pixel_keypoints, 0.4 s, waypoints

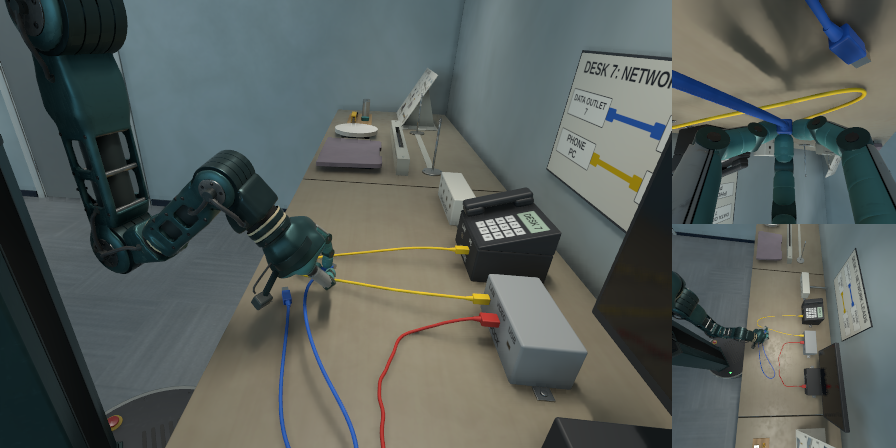R -20 73 656, 41 36 84, -48 -70 53, 8, tips 0 -15 151, 14 8 151, -4 2 151. Base. Camera 434, 3 -89 -46

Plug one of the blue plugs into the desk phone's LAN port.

R447507546495559507493545505t501505498i495493497m500500500 B500500500
